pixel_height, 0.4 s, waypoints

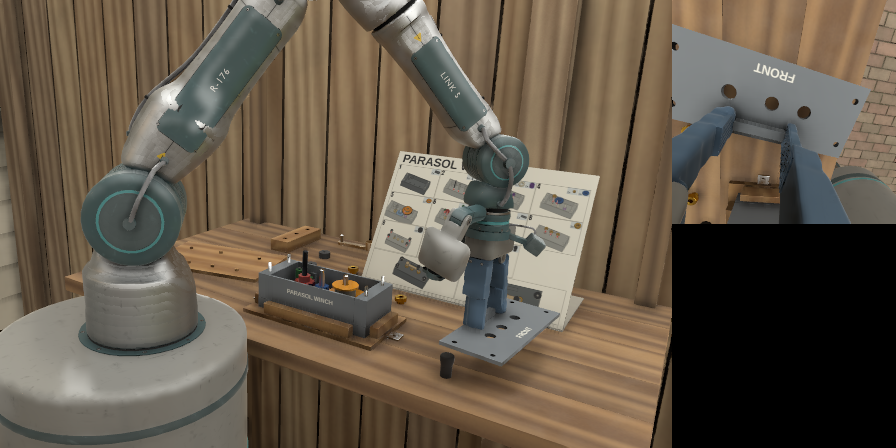R 231 385 857, -2 100 -4, -64 -5 -77, 59. Base. Camera 465, 1 27 96, 100 -4 0

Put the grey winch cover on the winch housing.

R434284113501548500486 B500500500
